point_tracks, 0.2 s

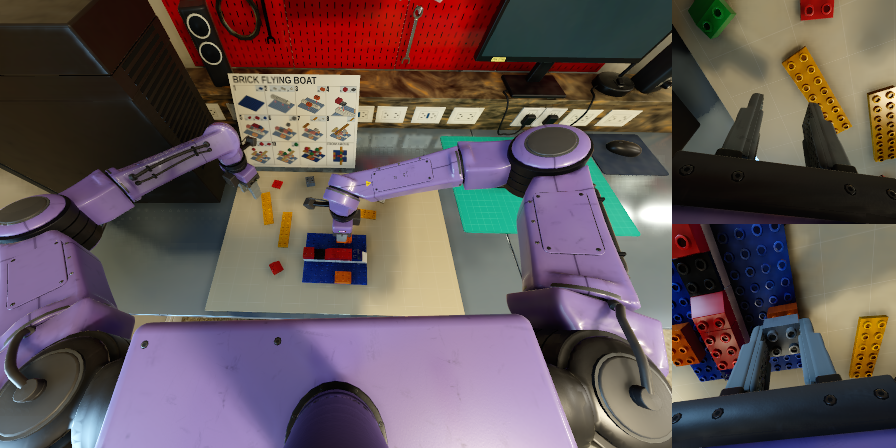R 18 25 681, 0 46 89, 5 -89 45, 30. L -278 -109 737, 0 45 89, 85 47 -24, 40. Base. Head -1 63. Camera 688, 0 -45 -89
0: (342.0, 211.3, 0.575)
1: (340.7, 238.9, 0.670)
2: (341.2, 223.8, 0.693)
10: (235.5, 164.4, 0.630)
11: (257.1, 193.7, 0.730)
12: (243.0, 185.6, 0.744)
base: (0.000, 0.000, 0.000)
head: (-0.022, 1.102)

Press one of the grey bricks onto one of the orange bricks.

0: (341.9, 212.1, 0.581)
1: (340.7, 237.8, 0.678)
2: (341.0, 225.8, 0.697)
10: (235.4, 164.4, 0.630)
11: (257.0, 193.6, 0.729)
12: (243.0, 185.6, 0.744)
head: (-0.022, 1.100)
